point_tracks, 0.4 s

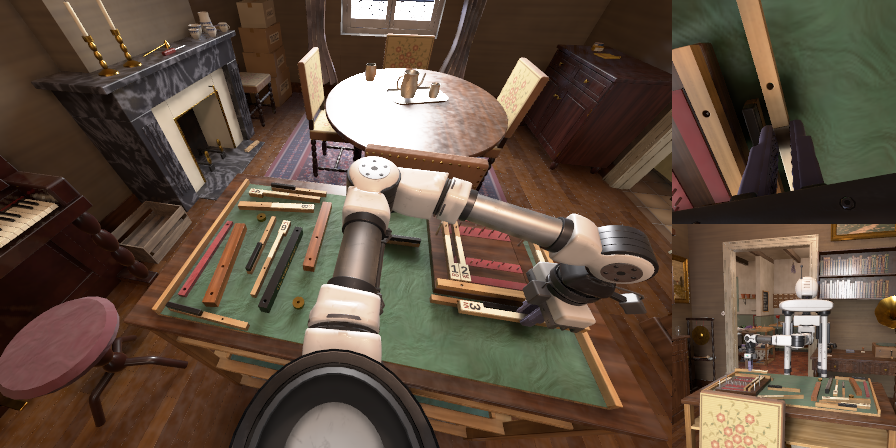R 399 193 513, 1 67 74, -17 73 -66, 12. Base. Head -1 47. Camera 581, 0 -68 -74
0: (565.0, 287.9, 0.424)
1: (522.9, 307.9, 0.523)
2: (528.2, 322.9, 0.502)
base: (0.000, 0.000, 0.000)
head: (-0.018, 0.829)

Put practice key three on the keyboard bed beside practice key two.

0: (550.5, 256.7, 0.445)
1: (511.5, 284.0, 0.540)
2: (517.7, 292.3, 0.527)
head: (-0.015, 0.827)
